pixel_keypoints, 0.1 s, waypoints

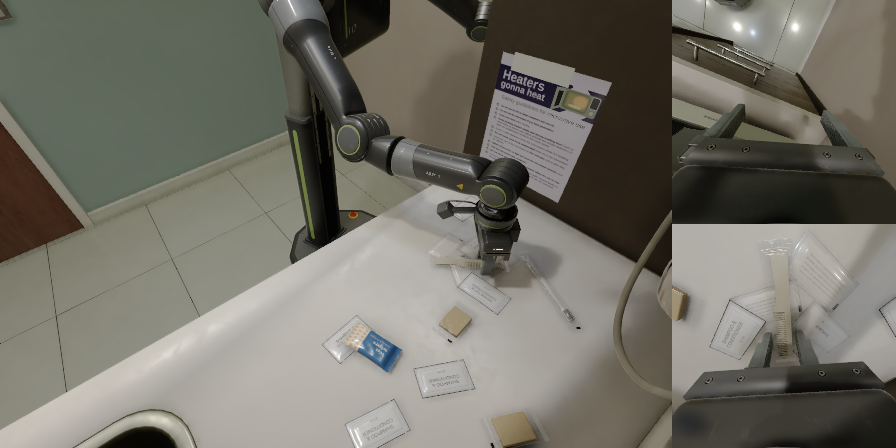R 305 77 746, 15 69 71, 12 -72 68, 33. L 721 -455 1135, 8 71 70, 59 -60 54, 110. Camera 616, -8 -71 -70

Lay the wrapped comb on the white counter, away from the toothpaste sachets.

R655490496649565498645539493 L743220499733270499723294499
